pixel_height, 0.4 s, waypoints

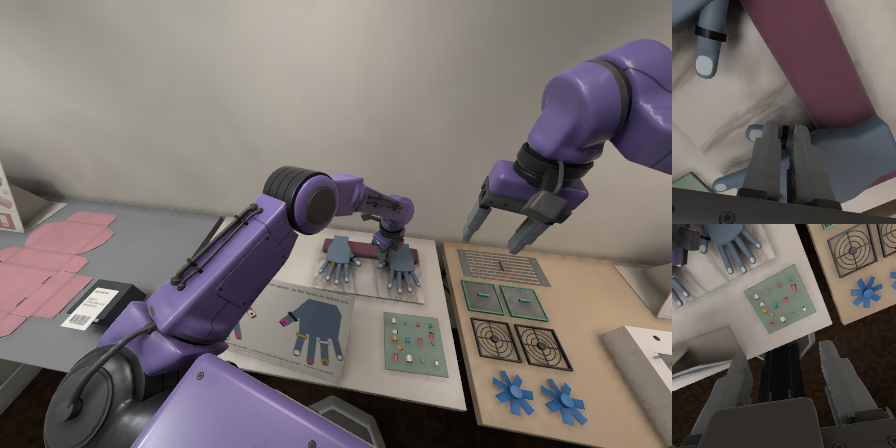R 258 285 240, 0 100 0, 92 0 -40, 60. L 160 620 442, 0 100 1, 78 0 63, 12. Base. Camera 705, 0 73 69, 100 0 0

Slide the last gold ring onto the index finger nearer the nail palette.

R491236420 L341240100499474500506
